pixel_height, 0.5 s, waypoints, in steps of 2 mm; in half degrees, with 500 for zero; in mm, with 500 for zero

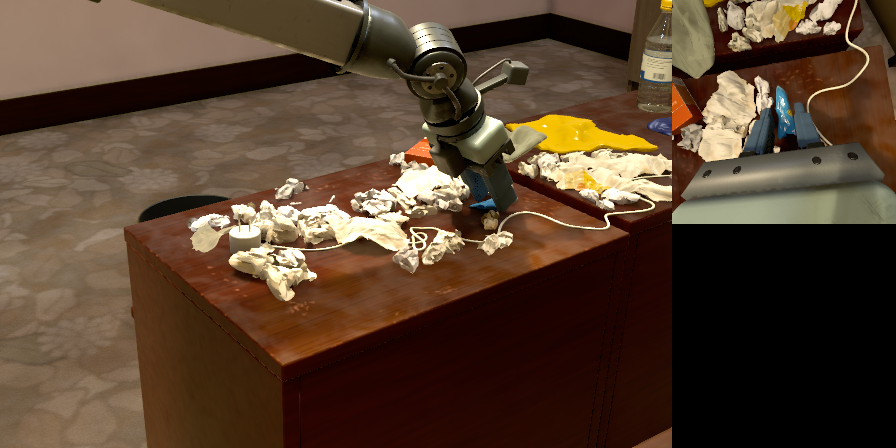R 197 454 1059, 42 85 32, 60 0 -80, 31. Camera 927, 0 43 91, 100 0 0

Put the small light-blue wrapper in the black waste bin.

R492191237500500500493
